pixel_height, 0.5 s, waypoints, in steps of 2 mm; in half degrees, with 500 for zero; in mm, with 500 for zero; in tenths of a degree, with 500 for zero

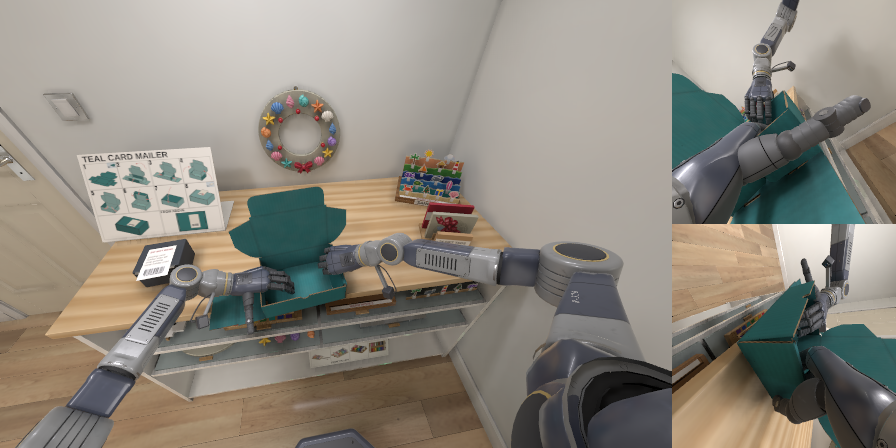R 0 582 454, -17 78 60, -96 0 -27, 26, tips 15 34 124, 21 76 126, 4 72 126, -13 68 122, -28 60 109. L -173 618 369, 44 88 16, -86 47 -20, 62, tips 123 -19 41, 22 -95 125, 10 -96 126, -13 -91 122, -31 -87 110. Base. Camera 1431, 0 67 74, 100 0 0

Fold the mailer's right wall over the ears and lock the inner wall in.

R336263426500501500492t500507500i500498499m500499499r500499500l500502500 L277297401498500502485t500500500i499500500m501509501r501500500l500499500 B500500500
